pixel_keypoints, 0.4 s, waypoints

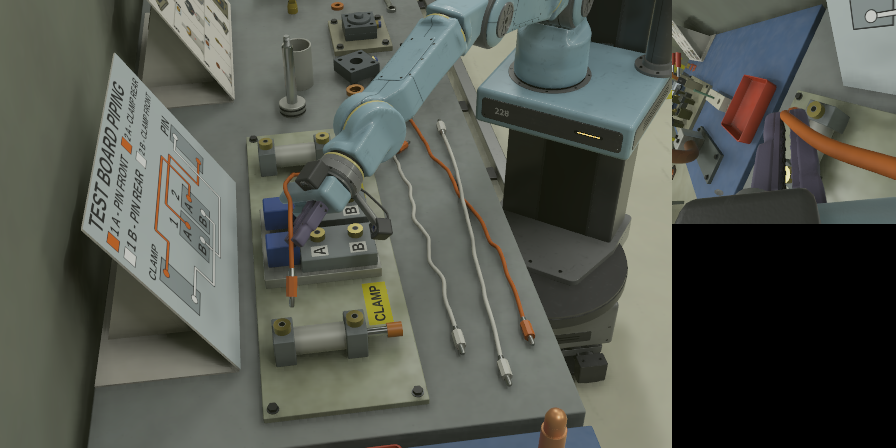R -48 16 1177, -49 77 -42, -60 5 80, 5. Base. Camera 909, -5 -78 -63

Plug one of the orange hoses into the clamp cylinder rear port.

R512420497474525499462523493 B500500500
